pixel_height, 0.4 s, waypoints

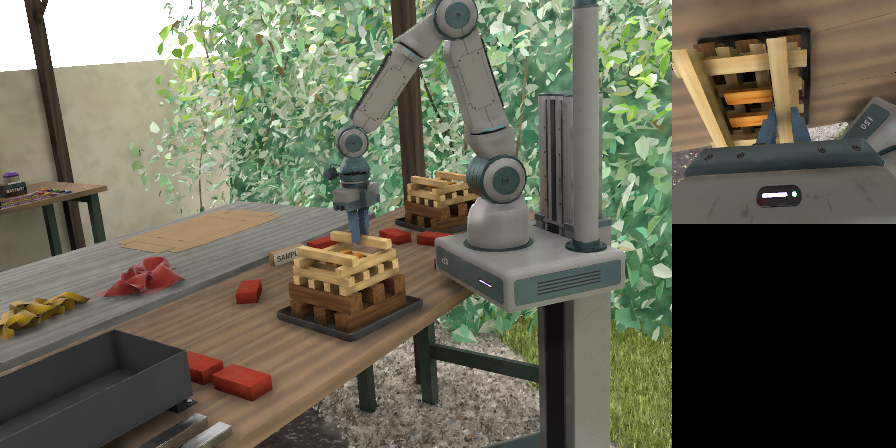R 20 412 1540, 1 100 0, 71 0 71, 19. Base. Camera 585, -2 24 97, 100 9 0

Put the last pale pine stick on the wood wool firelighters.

R359240162500499500511 B500500500
